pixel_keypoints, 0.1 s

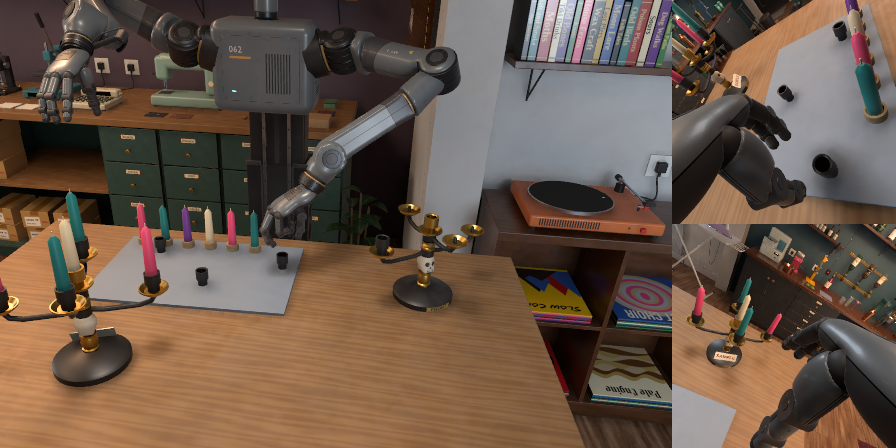R -544 -236 1120, 8 95 29, -18 30 -94, 96, tips 17 -13 122, 29 106 123, 6 107 125, -18 107 121. L -122 31 1263, -4 89 45, 90 -17 41, 51, tips 17 -13 123, 27 -81 124, 6 -81 124, -13 -40 67. Camera 1557, 3 -90 -44

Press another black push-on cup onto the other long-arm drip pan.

R232245500 L448458507460523504435530508t500500500i500500500m500500500r500500499
